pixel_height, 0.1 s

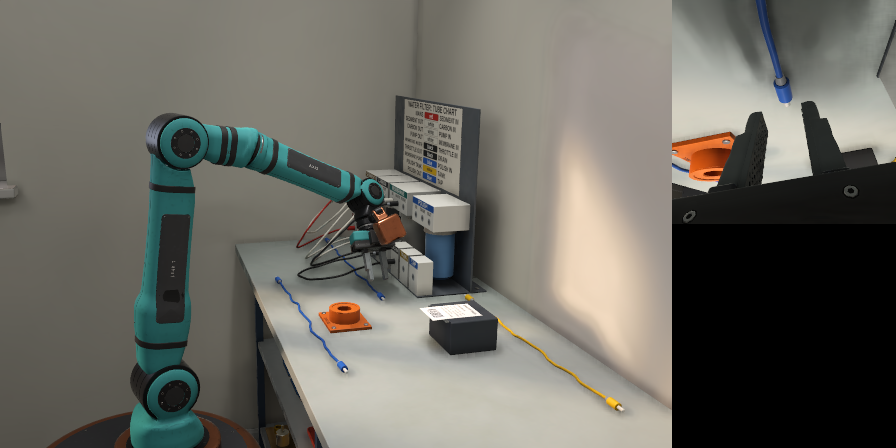R 111 565 1759, 15 85 -51, 96 -1 27, 29. Camera 623, 0 24 97, 100 0 0

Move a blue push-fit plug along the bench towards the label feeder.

R379285031488503497500
